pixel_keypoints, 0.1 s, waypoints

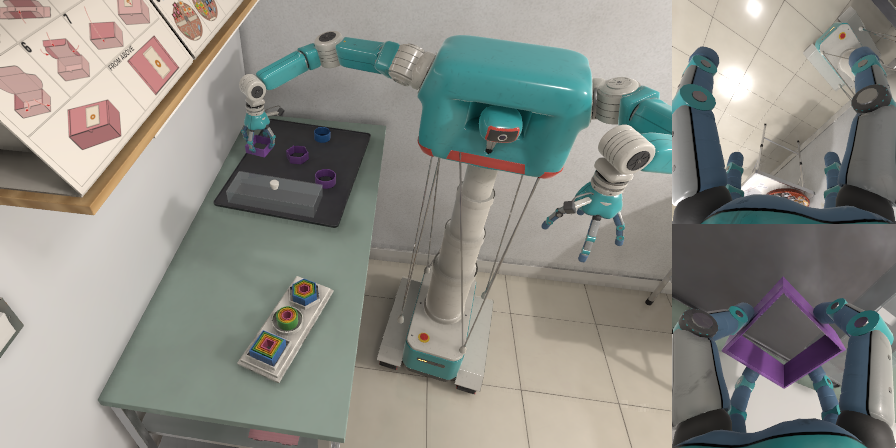R -270 -284 1669, -1 72 69, -37 64 -67, 69, tips 0 -42 123, 41 0 123, 0 41 123, -41 0 123. L 522 19 1004, -1 72 70, -95 -23 23, 126, tips 0 73 123, 73 0 123, 0 -73 123, -73 0 123. Base. Camera 1929, 1 -72 -69

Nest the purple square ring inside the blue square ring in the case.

R423352466432389465422407470t500511498i482500496m500482496r518500496 L766448499707500500780524500r500500500
